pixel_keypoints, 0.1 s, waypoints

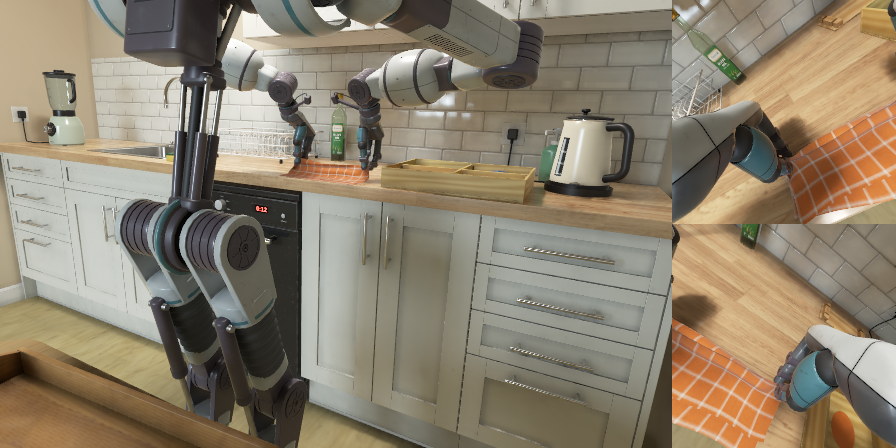R 100 -190 1401, -10 99 10, 47 -4 88, 0, tips 22 42 152, 31 59 154, 6 56 152. L -124 -225 1517, -12 99 11, -46 5 -89, 0, tips 21 -44 154, 29 -63 155, 6 -59 153. Base. Camera 1128, 3 -97 -25

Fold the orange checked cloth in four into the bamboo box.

R540359531533411526536413525t502525491i497484492m501496497 L474354529468403524471404524t504468487i500521491m501507496 B500500500
